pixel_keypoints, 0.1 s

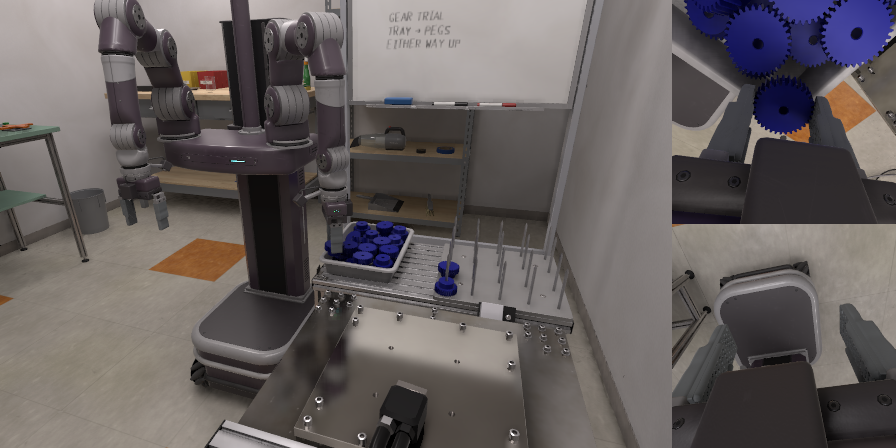R -496 -5 1054, 2 92 39, -94 -11 31, 94. L -3 50 1044, 2 92 38, 18 37 -91, 50. Base. Camera 524, -2 -92 -39

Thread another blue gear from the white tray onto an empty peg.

R302430501329499500295492500 L505441488508514493503501485 B500500500
